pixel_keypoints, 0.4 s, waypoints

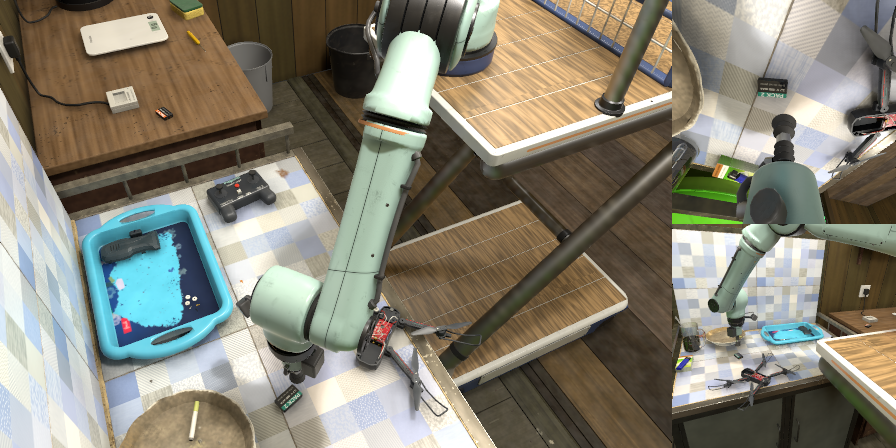R -59 232 822, 1 67 74, 44 -67 60, 40. Camera 1533, 0 -67 -74

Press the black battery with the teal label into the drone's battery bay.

R447679518441761517463715515
